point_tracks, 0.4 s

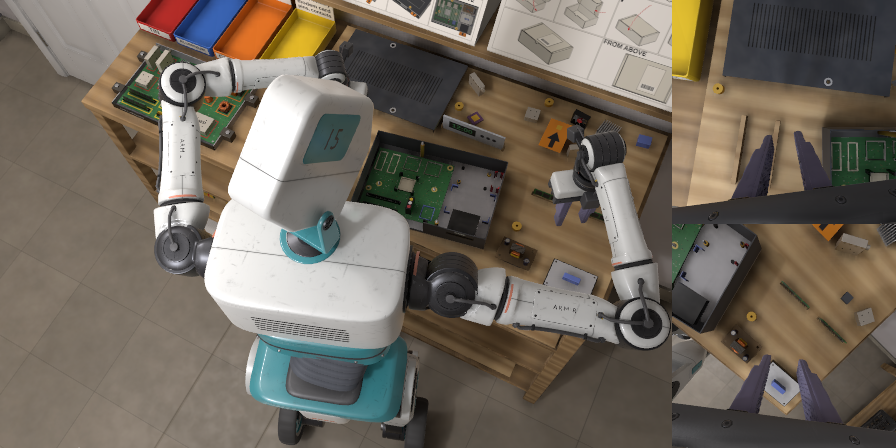R 490 -14 1407, 10 44 89, 99 -13 -5, 40. L 23 -253 1626, 14 25 96, 97 14 -18, 31. Base. Camera 1448, -10 -44 -89
0: (583.3, 188.3, 1.300)
1: (555.6, 218.0, 1.408)
2: (584.4, 214.3, 1.406)
10: (337.8, 96.9, 1.511)
11: (355.0, 119.3, 1.622)
12: (334.2, 116.9, 1.631)
base: (0.000, 0.000, 0.000)

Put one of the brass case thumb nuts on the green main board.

0: (583.2, 188.3, 1.300)
1: (555.6, 218.1, 1.409)
2: (584.4, 214.4, 1.406)
10: (314.8, 78.5, 1.571)
11: (332.8, 101.2, 1.682)
12: (312.8, 99.0, 1.691)
